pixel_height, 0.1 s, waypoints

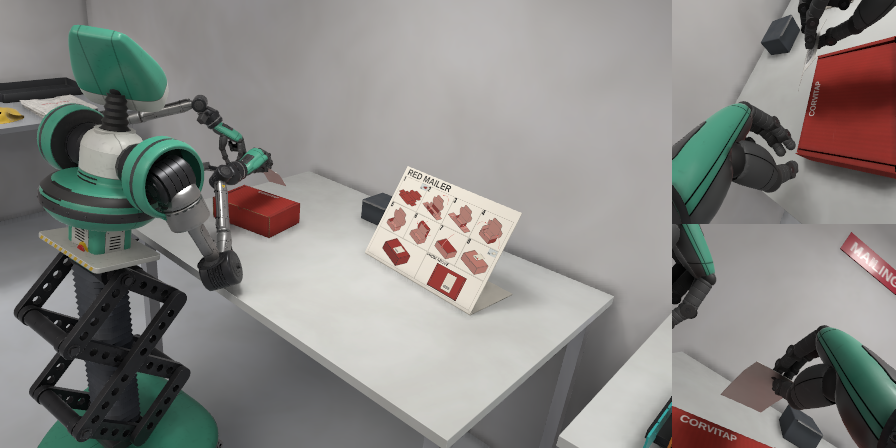R -189 663 1855, 47 58 66, 34 -82 47, 0, tips 15 41 124, 24 52 125, 7 53 125, -10 42 56, -22 41 51. L -318 687 1965, 1 100 -1, -100 1 -7, 12, tips 15 -33 124, 24 -60 125, 6 -60 125, -10 -40 66, -22 -39 60. Base. Camera 858, 3 42 91, 100 -6 0

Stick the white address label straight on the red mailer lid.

R260166195500500500500t501509497i499496499m499496498r500500500l500500500 L231160171500499500499t500499500i500499500m501500500r500499500l500500500
